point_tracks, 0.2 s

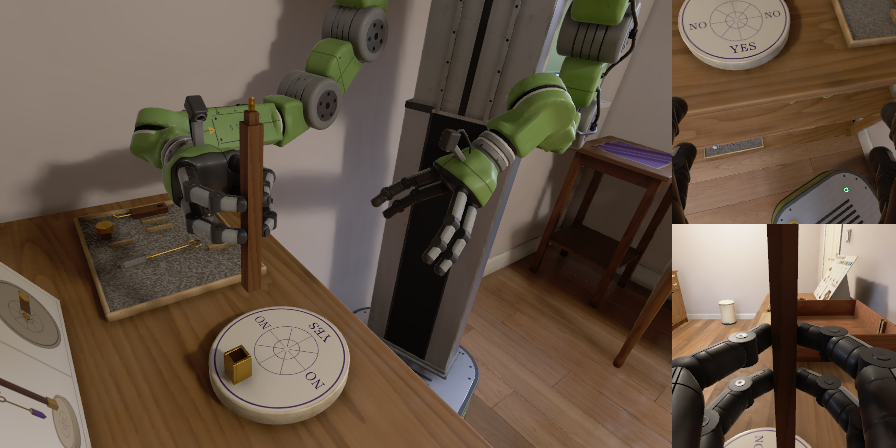R -89 -9 432, 61 44 -65, -78 23 -58, 9, tips 18 -12 146, 18 13 146, -18 13 146, -18 -12 146. L 108 10 623, -71 69 11, -39 -53 75, 126, tips 18 74 147, 18 -74 147, -18 -74 147, -18 74 147. Camera 430, 10 -86 -49
0: (200.9, 171.8, 0.510)
1: (261.0, 211.3, 0.440)
2: (235.4, 217.6, 0.423)
3: (0.018, -0.012, 0.146)
4: (0.018, 0.013, 0.146)
5: (-0.018, 0.013, 0.146)
6: (-0.018, -0.012, 0.146)
10: (468.3, 172.8, 0.609)
11: (384.0, 205.4, 0.678)
12: (435.7, 259.0, 0.568)
13: (0.018, 0.074, 0.147)
14: (0.018, -0.074, 0.147)
15: (-0.018, -0.074, 0.147)
16: (-0.018, 0.074, 0.147)

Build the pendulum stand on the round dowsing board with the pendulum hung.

0: (201.9, 187.3, 0.520)
1: (257.0, 229.4, 0.448)
2: (239.9, 234.0, 0.436)
3: (0.018, 0.013, 0.131)
4: (0.018, -0.025, 0.122)
5: (-0.018, -0.024, 0.123)
6: (-0.018, 0.023, 0.124)
10: (464.8, 185.7, 0.620)
11: (382.1, 216.4, 0.688)
12: (432.6, 271.2, 0.578)
